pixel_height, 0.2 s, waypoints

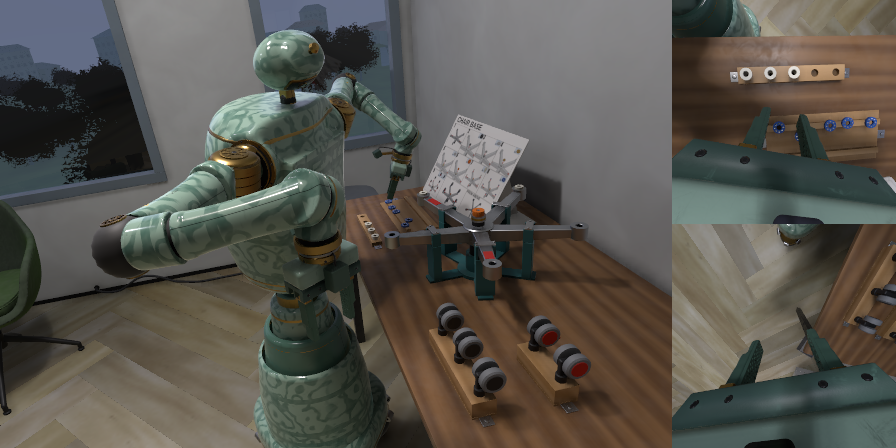R -65 438 597, 0 100 0, 77 0 64, 63. L 115 590 1499, -33 94 4, 10 0 99, 38. Base. Camera 737, -5 41 91, 99 13 0

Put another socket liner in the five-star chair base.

R330320300 L377200121499481499500
